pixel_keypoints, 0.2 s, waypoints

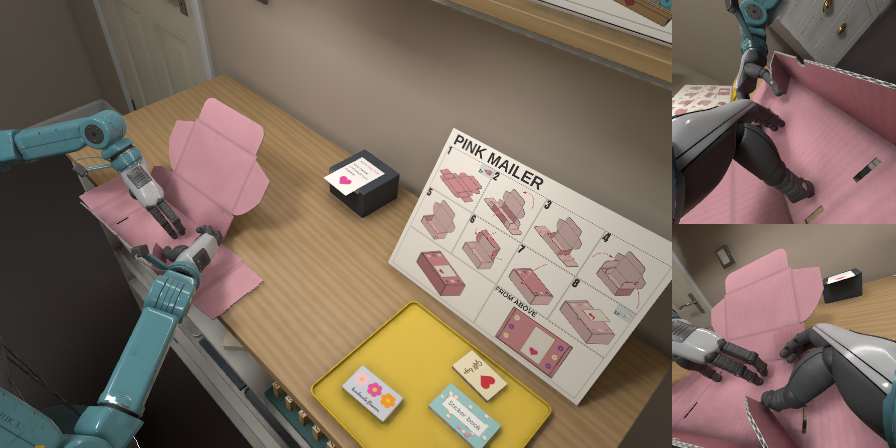R -311 36 1058, -56 -15 82, 77 -45 44, 61, tips 15 9 124, 21 84 125, 5 85 125. L -382 -9 1127, 14 61 78, -69 -51 52, 96, tips 16 8 122, 21 -101 125, 4 -106 125. Base. Camera 1630, 0 -70 -71

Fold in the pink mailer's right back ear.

R370542501333538502366513499t500501500i500500500m500501500 L304442507315478503339514512t501499501i501511502m500500500
